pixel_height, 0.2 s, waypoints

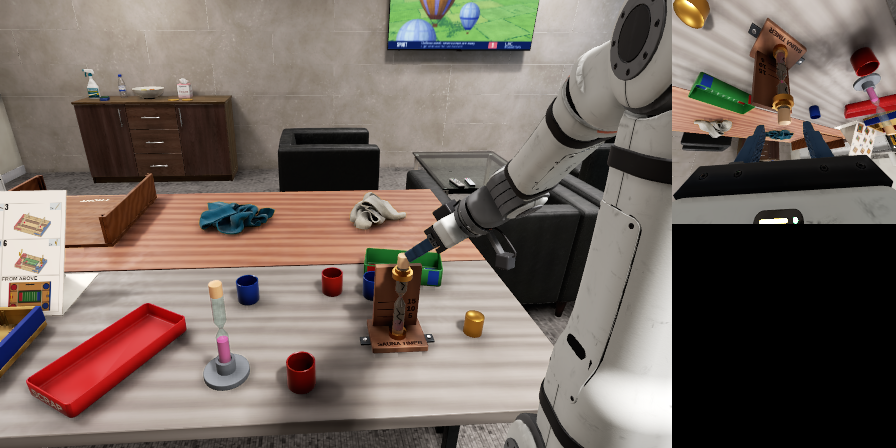R 166 375 703, -48 72 50, -72 1 -70, 54. Camera 620, 0 42 91, 100 -1 0

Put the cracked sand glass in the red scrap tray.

R421248244500500500500
